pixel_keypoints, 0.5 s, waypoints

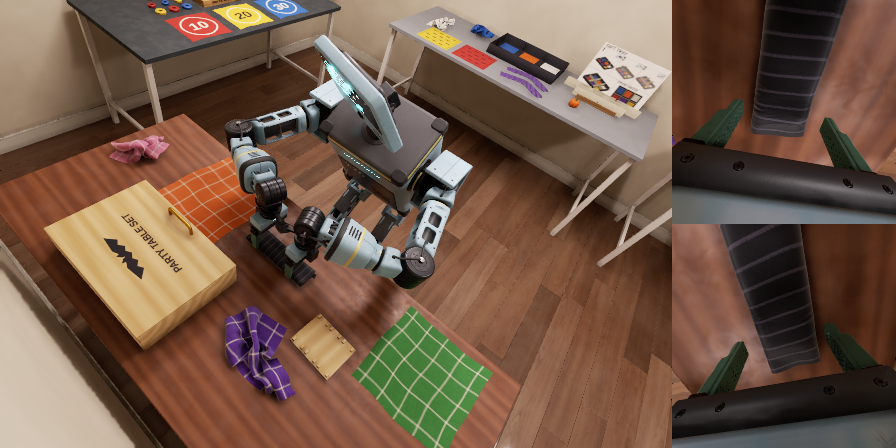R -221 38 1169, -19 62 76, -64 51 -57, 92. L -111 126 1123, -20 61 77, 65 -51 57, 92. Base. Camera 1005, 19 -62 -76

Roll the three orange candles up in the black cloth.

R433486514444508512418535513 L468531514475549513451579513
